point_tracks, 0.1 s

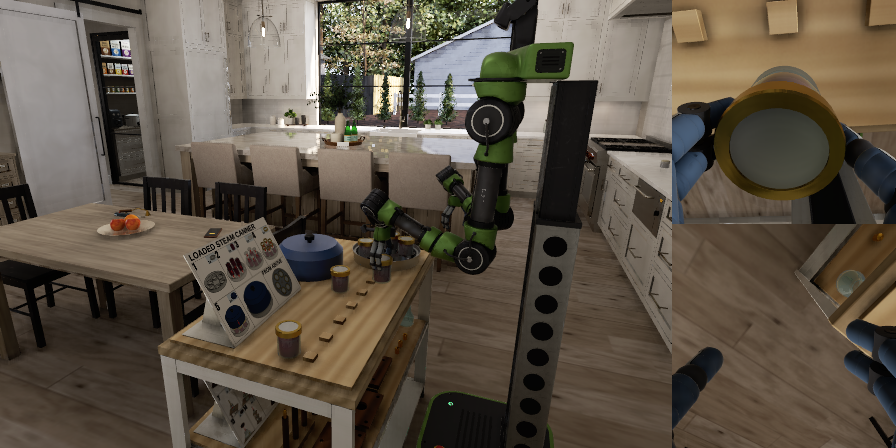R 543 2 1964, -2 96 28, -93 9 -37, 84, tips 0 -51 145, 12 50 147, -12 49 147. L 161 135 1505, -1 96 26, 54 -22 81, 57, tips 0 36 144, 12 -37 147, -12 -38 146. Base. Camera 1516, 0 -96 -29
0: (457.0, 197.6, 1.931)
1: (463.6, 222.4, 1.983)
2: (444.9, 224.4, 1.946)
3: (0.000, -0.051, 0.145)
4: (0.012, 0.050, 0.147)
5: (-0.012, 0.049, 0.147)
10: (382.7, 228.8, 1.473)
11: (386.2, 258.7, 1.536)
12: (376.2, 265.1, 1.473)
13: (0.000, 0.036, 0.144)
14: (0.012, -0.037, 0.147)
15: (-0.012, -0.038, 0.146)
base: (0.000, 0.000, 0.000)

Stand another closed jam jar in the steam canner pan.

0: (457.0, 197.7, 1.931)
1: (463.7, 222.4, 1.984)
2: (444.8, 224.4, 1.945)
5: (-0.012, 0.050, 0.147)
10: (386.9, 223.7, 1.527)
11: (390.5, 253.6, 1.582)
12: (380.0, 257.7, 1.538)
13: (0.000, 0.007, 0.136)
14: (0.012, -0.012, 0.141)
15: (-0.012, -0.012, 0.140)
